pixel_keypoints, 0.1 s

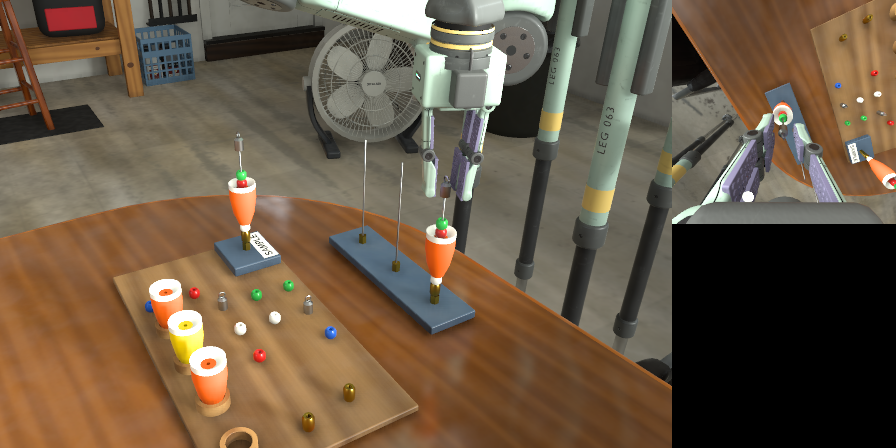R 125 -51 723, -2 87 49, -99 5 -13, 27. Base. Camera 1258, 1 -87 -49

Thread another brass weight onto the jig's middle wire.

R621266486629422488589425488 B500500500
